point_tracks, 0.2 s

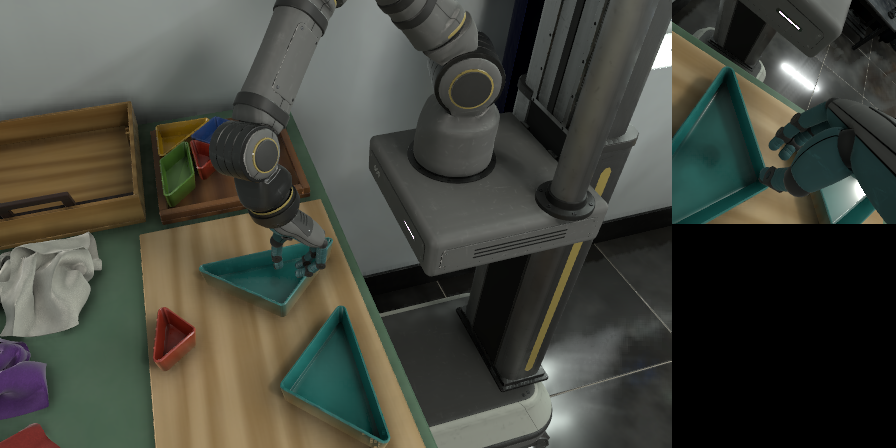R -65 58 831, -32 68 66, 95 22 24, 18, tips 13 24 105, 20 54 106, 5 54 105. Base. Camera 1486, 0 -73 -69
0: (314.7, 204.6, 0.752)
1: (276.2, 261.1, 0.827)
2: (301.8, 266.4, 0.836)
3: (0.013, 0.024, 0.105)
4: (0.020, 0.054, 0.106)
5: (0.005, 0.054, 0.105)
base: (0.000, 0.000, 0.000)

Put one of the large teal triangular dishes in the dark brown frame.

0: (349.3, 233.2, 0.715)
1: (306.5, 294.3, 0.785)
2: (333.0, 297.4, 0.796)
5: (0.005, 0.055, 0.105)
